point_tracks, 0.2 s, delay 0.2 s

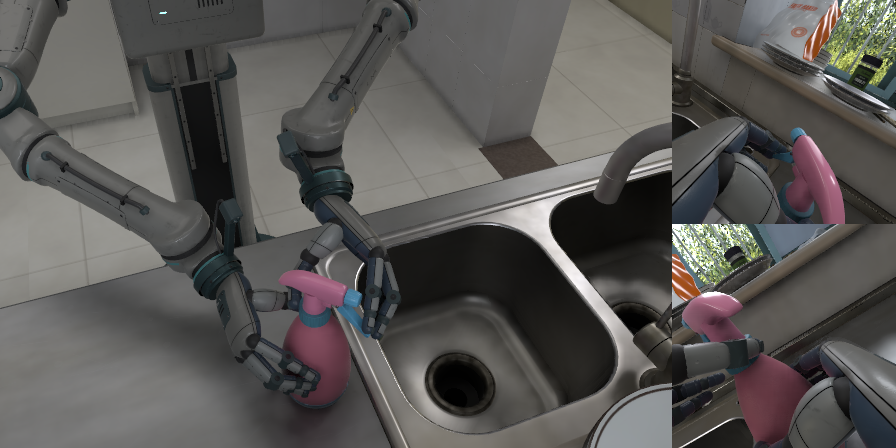R -25 145 734, 93 33 17, -13 71 -69, 72, tips 15 8 122, 22 94 122, 4 95 123, -12 96 120, -28 92 103. L -5 96 674, -36 91 -23, -92 -29 27, 78, tips 16 -5 122, 22 -94 122, 3 -102 122, -13 -86 120, -28 -89 104. Camera 713, 1 -69 -72
0: (218.7, 312.8, 0.714)
1: (319.7, 312.2, 0.766)
2: (307.9, 377.0, 0.703)
3: (0.015, 0.008, 0.122)
4: (0.022, 0.094, 0.122)
5: (0.004, 0.095, 0.123)
6: (-0.012, 0.096, 0.120)
7: (-0.028, 0.092, 0.103)
10: (367.8, 211.8, 0.702)
11: (291.1, 295.1, 0.687)
12: (371.8, 324.1, 0.661)
13: (0.016, -0.005, 0.122)
14: (0.022, -0.094, 0.122)
15: (0.003, -0.102, 0.122)
16: (-0.013, -0.086, 0.120)
17: (-0.028, -0.089, 0.104)

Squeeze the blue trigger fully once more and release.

0: (219.1, 313.0, 0.715)
1: (319.1, 317.4, 0.761)
2: (309.2, 371.5, 0.708)
3: (0.014, 0.043, 0.115)
4: (0.020, 0.082, 0.124)
5: (0.005, 0.079, 0.123)
6: (-0.012, 0.091, 0.121)
10: (366.0, 211.8, 0.703)
11: (311.7, 302.7, 0.681)
12: (344.7, 315.0, 0.671)
13: (0.017, -0.042, 0.116)
14: (0.021, -0.065, 0.122)
15: (0.004, -0.087, 0.123)
17: (-0.028, -0.087, 0.105)
